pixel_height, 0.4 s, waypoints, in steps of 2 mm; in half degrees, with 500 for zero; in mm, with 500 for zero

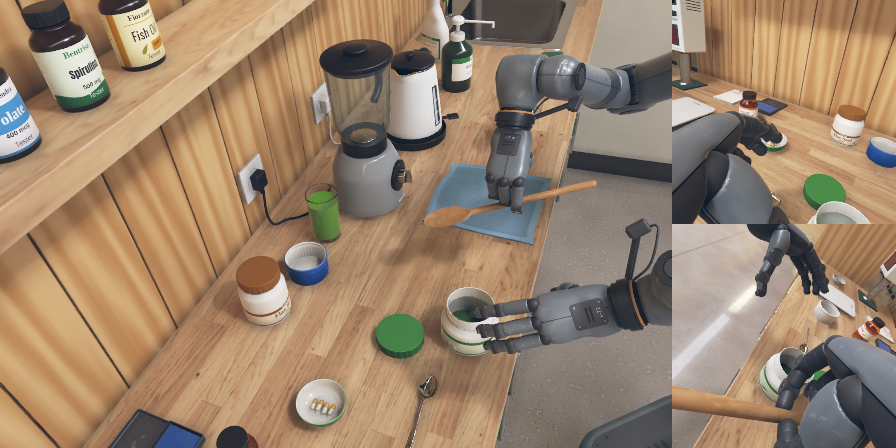R 248 631 743, 10 99 -1, -47 4 -88, 0, tips 15 34 107, 25 54 109, 6 45 64, -14 42 56. L 198 634 517, -36 69 62, 91 11 41, 96, tips 17 21 117, 30 -116 118, 6 -116 119, -19 -114 117. Camera 1721, -7 65 76, 99 11 0

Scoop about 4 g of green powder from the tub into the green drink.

R523205548499493498501t505515493i499485490m500500500r500500500 L511307533513500507500t500499501i500502502m500503502r500500500
